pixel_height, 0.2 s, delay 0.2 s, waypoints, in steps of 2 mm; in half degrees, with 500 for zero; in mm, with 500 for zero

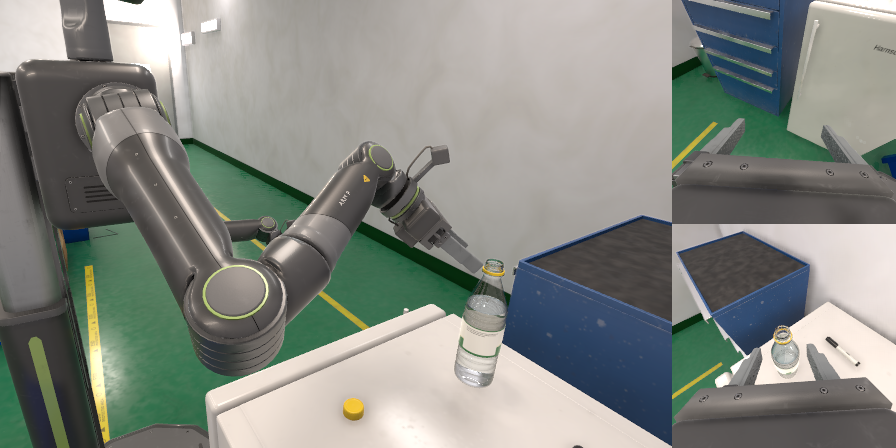R 214 253 570, 79 61 -1, -1 0 -100, 64. L -59 572 1084, 72 54 -45, -53 1 -85, 110. Camera 1342, 1 35 94, 100 -4 0

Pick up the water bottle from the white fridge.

R491268532500499500496 L309274385501499500500
